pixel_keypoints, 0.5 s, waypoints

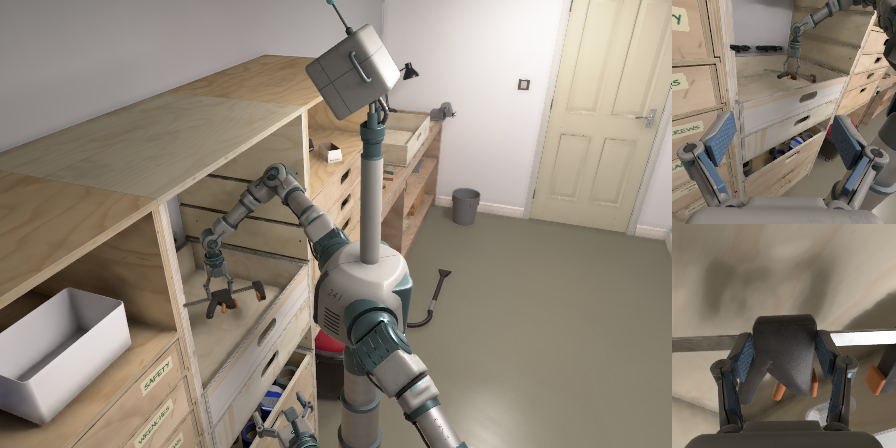R -424 251 1835, 4 90 44, 90 -22 37, 65. L -136 421 1169, -48 -39 79, 87 -32 37, 96. Base. Camera 1216, -1 -88 -48

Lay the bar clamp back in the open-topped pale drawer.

R382568540376610545396607534 L462824500463751500418785500 B500500500
